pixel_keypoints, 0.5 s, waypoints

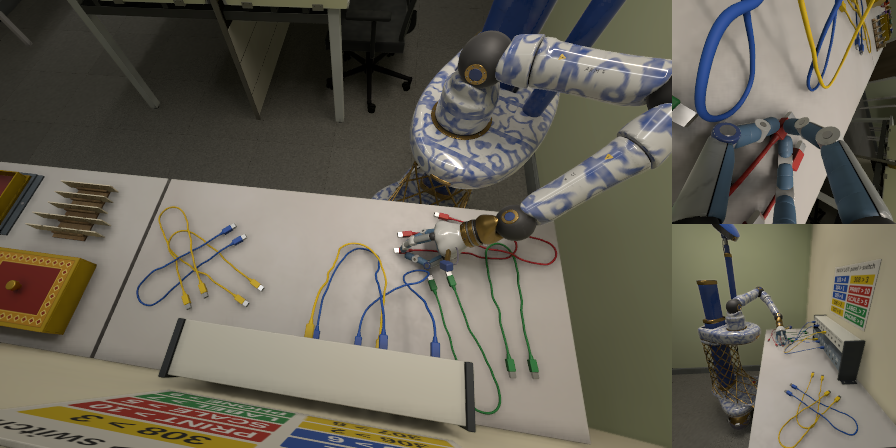R 183 66 787, -74 27 62, -31 -95 4, 10, tips 0 -14 145, 7 4 147, -14 10 145. Base. Camera 1566, -5 -42 -90

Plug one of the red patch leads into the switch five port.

R618515471573538474570526474t500504498i494496497m507495496 B500500500
